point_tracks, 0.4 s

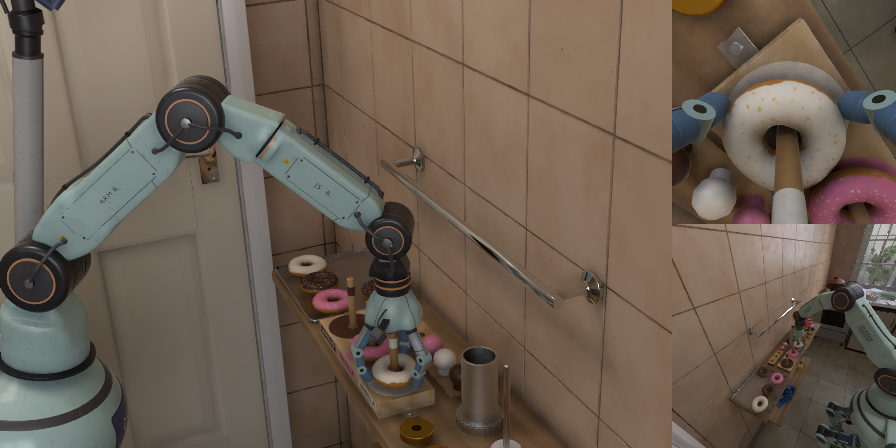R 100 240 1545, 6 91 40, -66 -26 70, 78, tips 0 -47 146, 41 23 146, -42 23 146. Base. Camera 903, -7 -91 -40
0: (392.4, 304.0, 1.497)
1: (416.5, 378.7, 1.511)
2: (374.5, 356.6, 1.579)
3: (0.000, -0.047, 0.146)
4: (0.041, 0.023, 0.146)
5: (-0.042, 0.023, 0.146)
base: (0.000, 0.000, 0.000)

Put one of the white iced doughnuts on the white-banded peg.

0: (389.8, 307.7, 1.499)
1: (410.8, 380.5, 1.518)
2: (375.2, 361.6, 1.576)
3: (0.000, -0.044, 0.146)
4: (0.038, 0.022, 0.146)
5: (-0.038, 0.021, 0.146)
